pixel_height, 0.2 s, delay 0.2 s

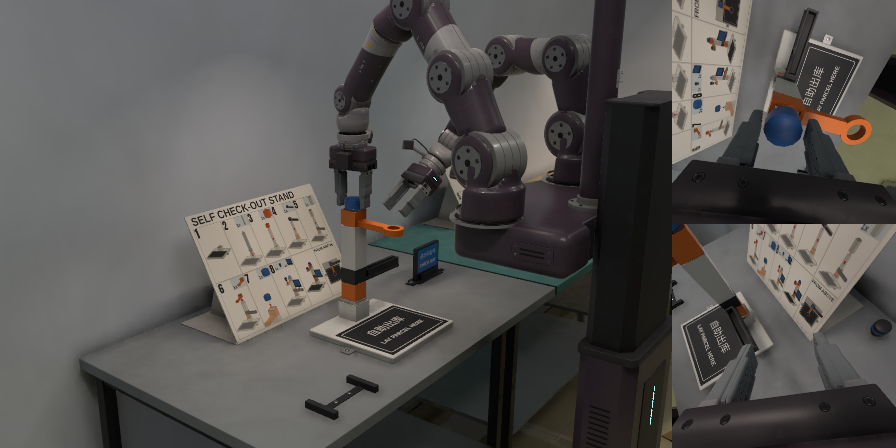R 146 451 1742, -67 67 -32, -44 0 90, 67. L 33 384 1543, 0 100 0, 83 0 -55, 49. Base. Camera 676, 0 27 96, 100 1 0

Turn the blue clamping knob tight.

R396206226 L352200292500403500482 B500500500
